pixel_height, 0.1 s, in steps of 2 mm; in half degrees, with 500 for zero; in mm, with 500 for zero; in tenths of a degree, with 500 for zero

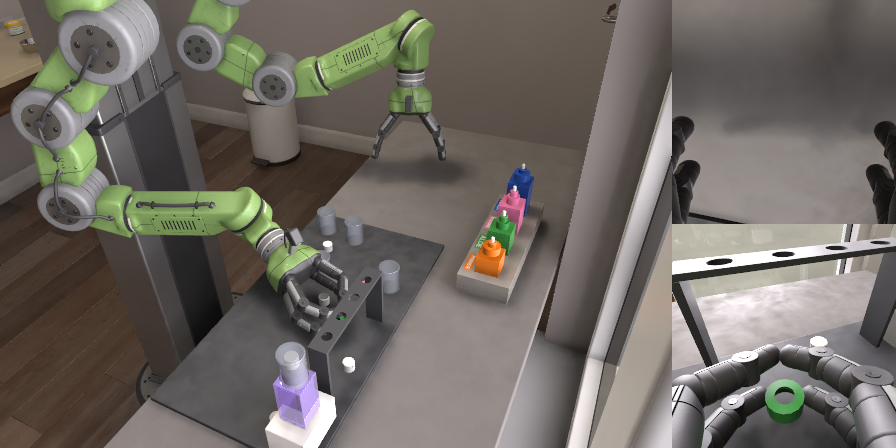R -41 659 644, 63 34 -70, -74 0 -67, 0, tips 18 -10 143, 18 5 142, -18 20 147, -18 -20 146. L 123 635 1120, -3 99 -17, 99 0 -17, 126, tips 18 74 147, 18 -74 147, -18 -74 147, -18 74 147. Base. Camera 1453, -4 59 80, 100 6 0

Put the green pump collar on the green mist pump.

R330305403t500501500i500499499m500484494r500516494 L408150409 B500500500
